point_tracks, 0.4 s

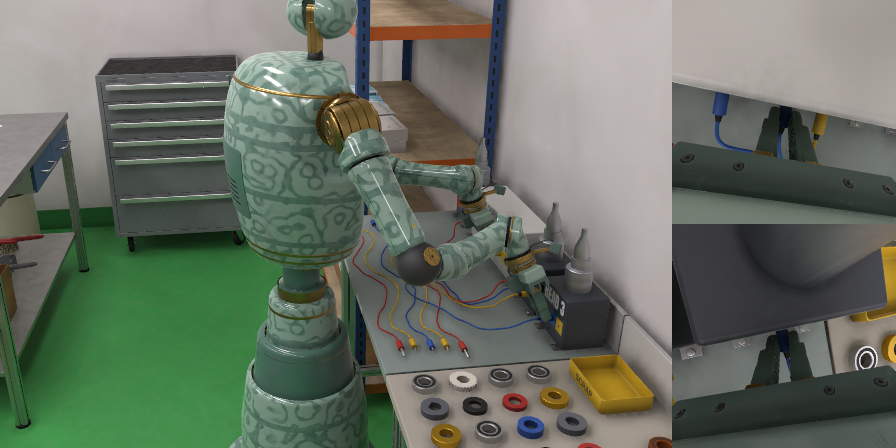R 474 207 1678, 41 91 8, 14 2 -99, 12. L 420 57 2031, 37 84 40, 13 37 -92, 12. Base. Camera 908, 0 -92 -39
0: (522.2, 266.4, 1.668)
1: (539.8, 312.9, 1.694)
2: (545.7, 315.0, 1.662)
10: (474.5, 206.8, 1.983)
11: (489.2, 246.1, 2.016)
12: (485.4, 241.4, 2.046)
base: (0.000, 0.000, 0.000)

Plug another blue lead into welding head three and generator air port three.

0: (521.9, 266.1, 1.668)
1: (538.1, 312.2, 1.701)
2: (546.7, 315.2, 1.654)
10: (474.3, 206.6, 1.983)
11: (489.8, 247.0, 2.009)
12: (484.2, 240.1, 2.053)
